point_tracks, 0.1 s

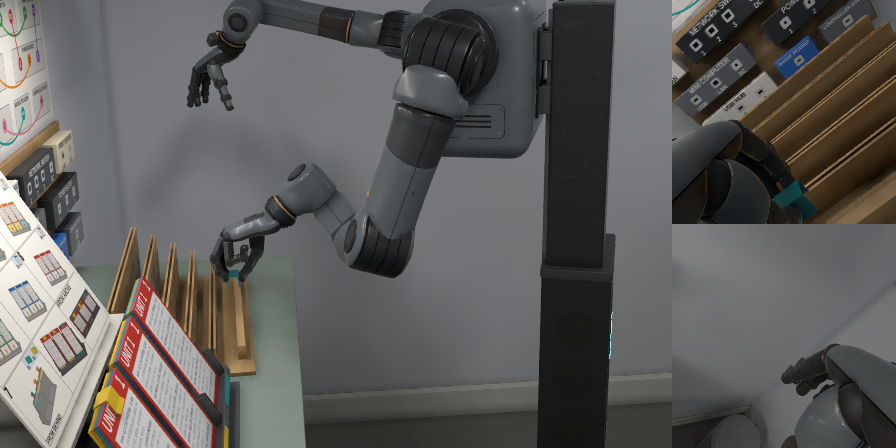R -283 -274 2152, 4 96 28, -75 -16 64, 96, tips 17 -13 122, 29 106 123, 6 107 125, -18 107 121. L -188 93 1789, -18 95 25, 98 15 15, 13, tips 17 -36 123, 25 -65 124, 6 -65 125, -13 -42 57. Base. Camera 689, -4 -96 -28
0: (206.3, 48.5, 2.118)
1: (227.5, 104.0, 2.115)
2: (193.5, 100.0, 2.189)
3: (0.017, -0.013, 0.122)
4: (0.029, 0.106, 0.123)
5: (0.006, 0.107, 0.125)
6: (-0.018, 0.107, 0.121)
10: (245.3, 211.8, 1.759)
11: (243.9, 273.7, 1.792)
12: (226.5, 271.3, 1.786)
13: (0.017, -0.036, 0.123)
14: (0.025, -0.065, 0.124)
15: (0.006, -0.065, 0.125)
16: (-0.013, -0.042, 0.057)
base: (0.000, 0.000, 0.000)

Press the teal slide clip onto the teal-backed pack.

0: (206.2, 48.4, 2.117)
1: (227.4, 103.9, 2.114)
2: (193.4, 99.9, 2.189)
10: (231.9, 201.7, 1.711)
11: (231.4, 265.2, 1.743)
12: (220.5, 264.3, 1.741)
13: (0.022, -0.068, 0.107)
14: (0.024, -0.048, 0.119)
15: (0.006, -0.048, 0.117)
16: (-0.013, -0.041, 0.058)
